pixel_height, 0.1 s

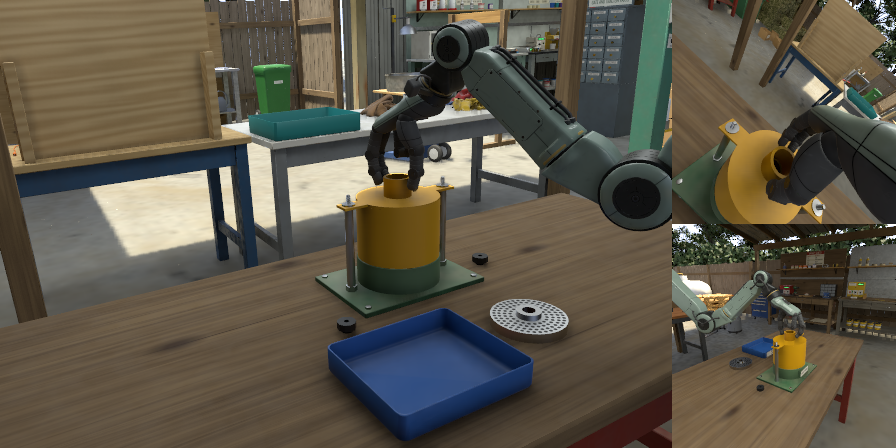R 101 251 1000, 0 100 -1, -63 0 78, 58, tips 19 18 148, 31 95 150, 8 95 150, -13 49 79. Camera 459, -1 32 95, 100 4 0

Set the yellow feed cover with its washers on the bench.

R396179204500500500492t500503500i500495500m501494500r500500500
